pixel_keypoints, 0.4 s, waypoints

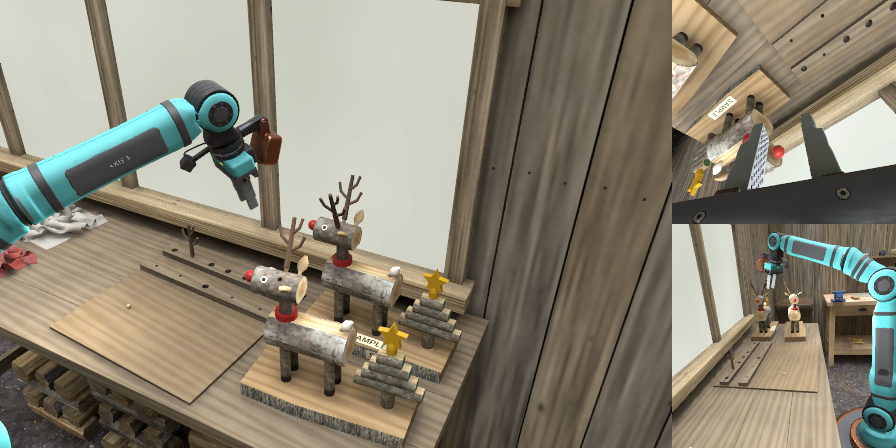R -187 -54 1203, 20 74 64, -58 -44 69, 32. Base. Camera 930, 1 -86 -50

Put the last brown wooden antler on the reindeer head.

R367405623382479608383463610 B500500500
